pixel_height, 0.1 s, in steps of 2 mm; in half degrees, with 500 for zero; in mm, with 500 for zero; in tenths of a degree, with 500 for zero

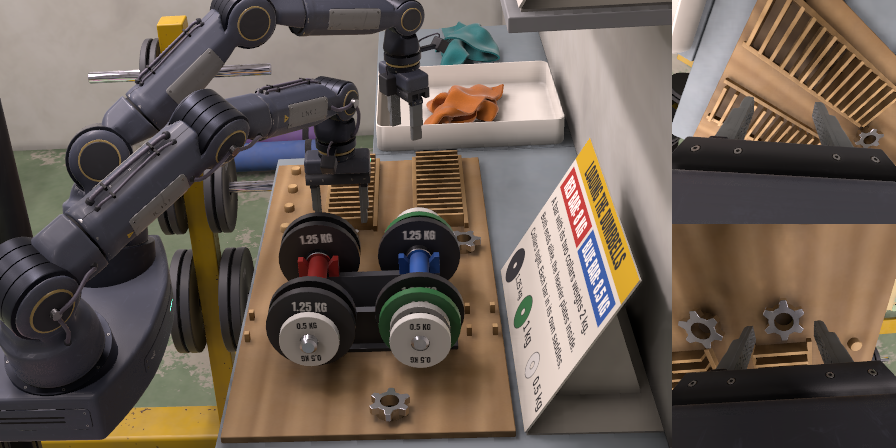R -59 942 1705, 0 100 0, -100 0 5, 69. L 70 881 1932, 0 100 0, 45 0 -89, 69. Base. Camera 1853, -4 49 87, 100 7 0

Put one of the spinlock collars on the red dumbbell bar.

R341215455500500500500 L405125486 B500500500
